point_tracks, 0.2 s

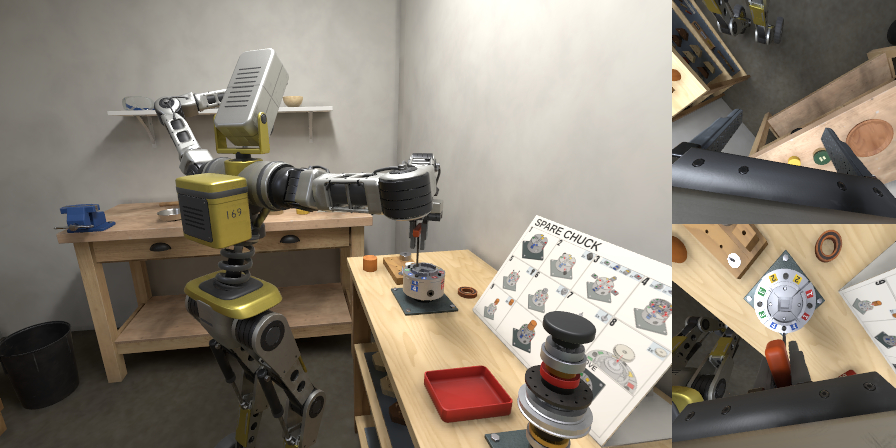R 219 54 930, 1 96 26, 91 9 -39, 15. L -317 -291 1359, 3 96 28, -78 -16 60, 110. Base. Camera 509, -3 -96 -28
0: (419.2, 199.0, 0.898)
1: (410.3, 242.4, 0.936)
2: (423.5, 244.0, 0.923)
10: (251.0, 116.4, 1.325)
11: (243.5, 148.1, 1.398)
12: (264.9, 149.0, 1.320)
base: (0.000, 0.000, 0.000)

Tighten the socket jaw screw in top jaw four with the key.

0: (419.4, 199.0, 0.899)
1: (413.2, 242.8, 0.933)
2: (420.7, 243.6, 0.926)
10: (251.0, 116.5, 1.325)
11: (243.5, 148.2, 1.398)
12: (264.9, 149.1, 1.320)
